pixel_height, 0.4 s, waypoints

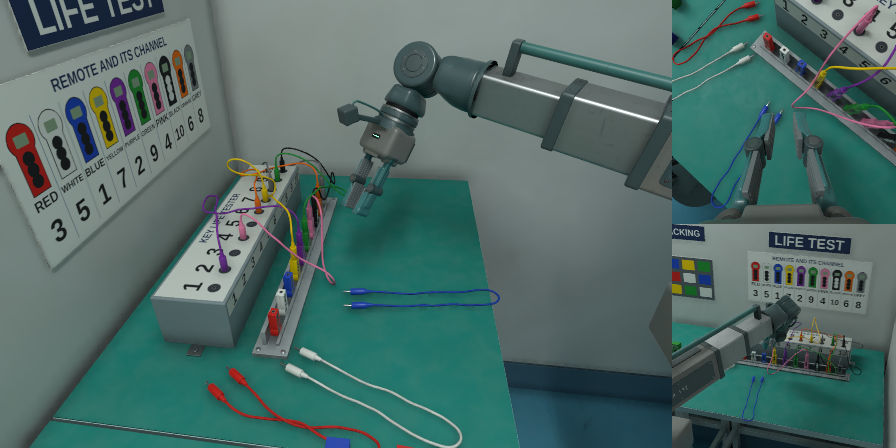R 22 365 644, -45 84 -31, -54 1 84, 21. Base. Camera 538, -2 53 85, 100 4 0

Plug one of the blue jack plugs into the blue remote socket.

R373245103489561535500 B500500500
